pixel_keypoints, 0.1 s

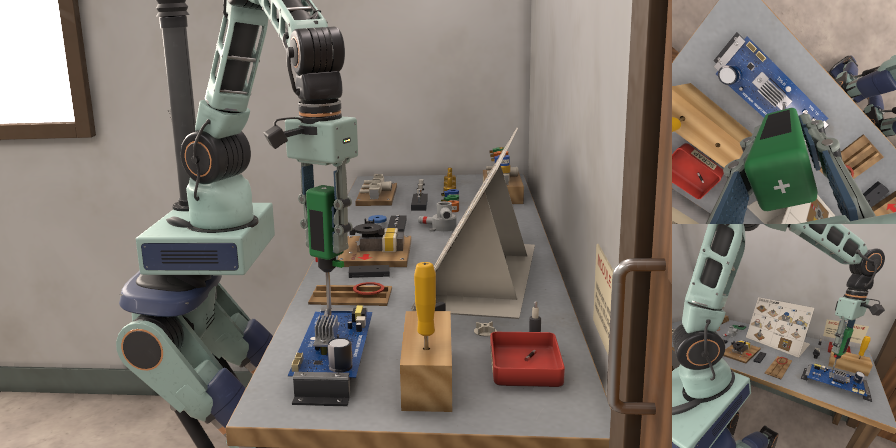R -15 17 1227, 5 96 28, -78 -14 61, 41. Base. Camera 556, -5 -96 -28

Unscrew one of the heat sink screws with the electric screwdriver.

R487409502503526504478518499 B500500500
